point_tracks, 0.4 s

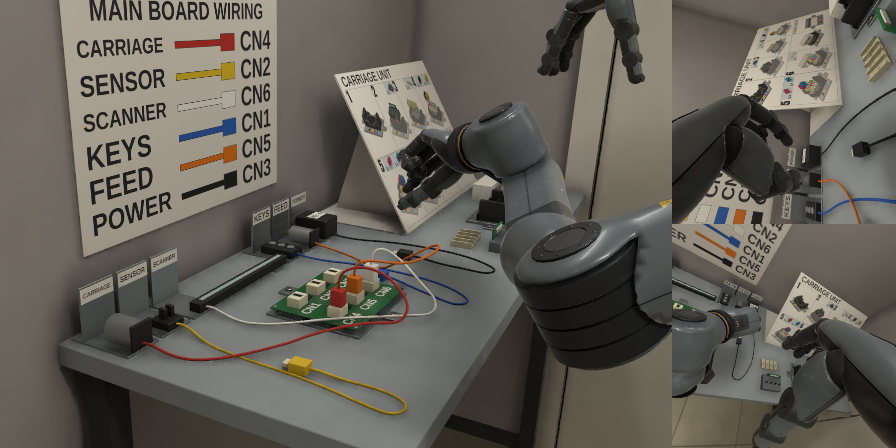R 324 -197 857, -3 95 31, -65 -25 72, 96, tips 17 -13 122, 29 106 123, 6 107 125, -18 107 121. L 104 -48 997, -64 57 51, -8 61 -79, 17, tips 17 -23 123, 26 -70 124, 6 -43 75, -13 -40 67. Base. Camera 378, 3 -95 -31
0: (603.8, -33.2, 0.820)
1: (633.8, 71.8, 0.815)
2: (549.7, 64.0, 0.899)
3: (0.017, -0.013, 0.122)
4: (0.029, 0.106, 0.123)
5: (0.006, 0.107, 0.125)
6: (-0.018, 0.107, 0.121)
10: (465.8, 138.7, 0.936)
11: (405.7, 197.7, 0.983)
12: (405.6, 183.3, 1.012)
13: (0.017, -0.023, 0.123)
14: (0.026, -0.070, 0.124)
15: (0.006, -0.043, 0.075)
16: (-0.013, -0.040, 0.067)
base: (0.000, 0.000, 0.000)

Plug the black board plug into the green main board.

0: (603.5, -32.9, 0.820)
1: (633.4, 72.0, 0.815)
2: (549.4, 64.2, 0.899)
10: (473.7, 173.6, 0.975)
11: (408.0, 219.4, 1.023)
12: (412.5, 207.3, 1.054)
16: (-0.013, -0.040, 0.066)
